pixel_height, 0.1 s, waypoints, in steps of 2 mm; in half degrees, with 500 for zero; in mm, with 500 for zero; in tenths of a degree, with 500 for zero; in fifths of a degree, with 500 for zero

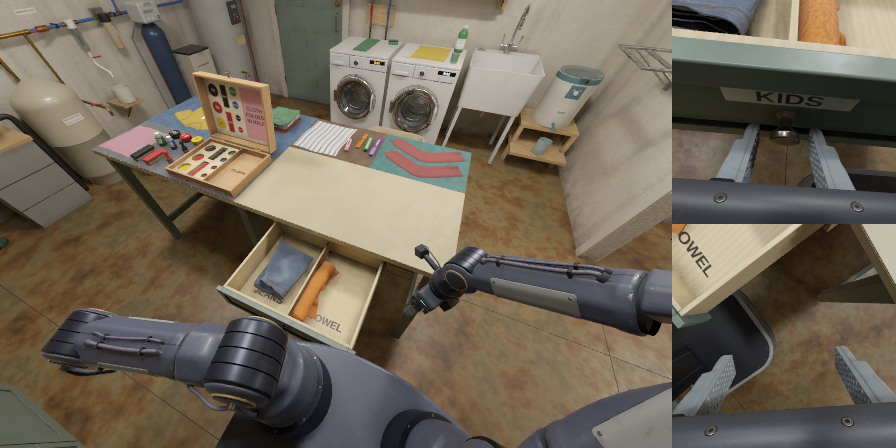R 227 620 255, -9 99 14, 81 -1 58, 90. L -196 877 249, 29 71 64, 91 0 -41, 43. Base. Head 24 50. Camera 1564, 0 77 64, 100 0 0

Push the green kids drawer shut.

R421300472500499500500 L279331343500500500457 B500500500 E499500
